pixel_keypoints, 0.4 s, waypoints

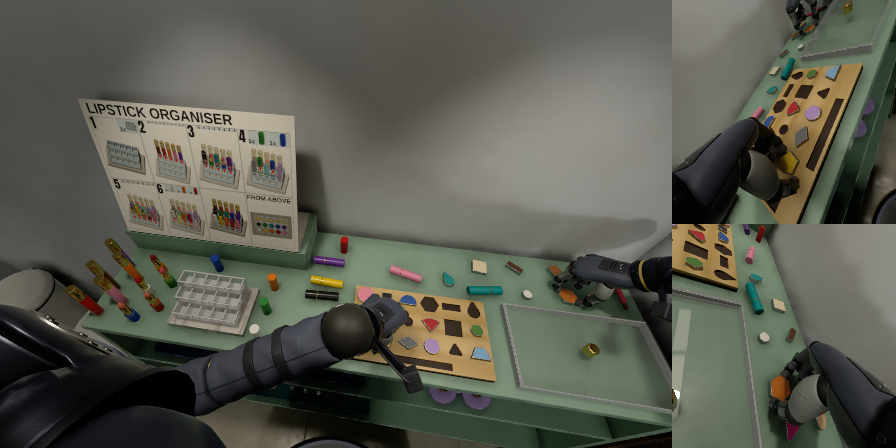R 526 160 694, 0 66 75, -68 -55 49, 18, tips 15 23 124, 15 69 125, 6 44 68, -10 40 60, -21 39 55. L 98 228 614, 0 67 75, -69 54 -48, 24, tips 15 -20 124, 15 -74 126, 6 -44 74, -10 -40 66, -22 -39 59. Base. Camera 642, 0 -66 -75

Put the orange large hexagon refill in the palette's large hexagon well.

R759556483730606490719596480t500507499i501494498m500501498r500502498l500501499 L556628501540682499555655503t500500500i500499500m500500500r500500500l500500500 B500500500
